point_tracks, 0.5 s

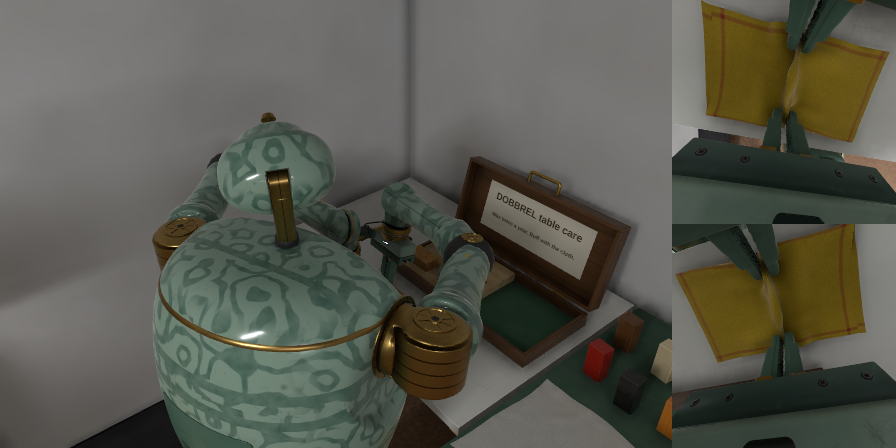R 123 134 1402, -12 89 44, -55 -42 72, 5. L 46 167 1360, 18 77 61, 55 43 -71, 9. Base. Camera 923, -7 -83 -56
0: (393.7, 234.6, 1.349)
1: (388.8, 280.8, 1.393)
2: (382.6, 275.7, 1.411)
10: (345.9, 256.5, 1.287)
11: (358.2, 297.2, 1.350)
12: (351.2, 290.9, 1.370)
base: (0.000, 0.000, 0.000)

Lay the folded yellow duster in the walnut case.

0: (393.0, 218.6, 1.324)
1: (387.5, 265.6, 1.370)
2: (382.4, 261.6, 1.384)
10: (345.2, 240.1, 1.262)
11: (357.1, 281.9, 1.326)
12: (351.0, 276.5, 1.344)
